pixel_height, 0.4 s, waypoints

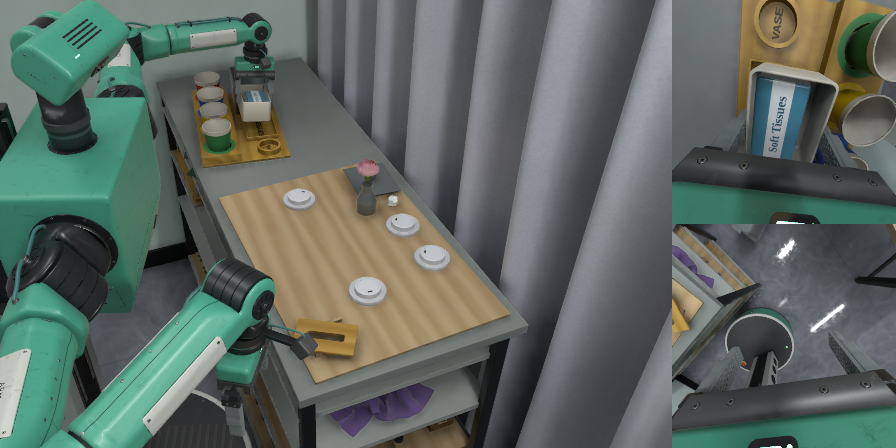R -121 820 621, -1 100 0, -19 0 -98, 110. L -234 967 1789, -8 99 -8, -97 -10 -23, 82. Base. Camera 1080, 0 63 78, 100 -1 0

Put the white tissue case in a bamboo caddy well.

R249392260500500500500 L258108073499500501496 B500500500
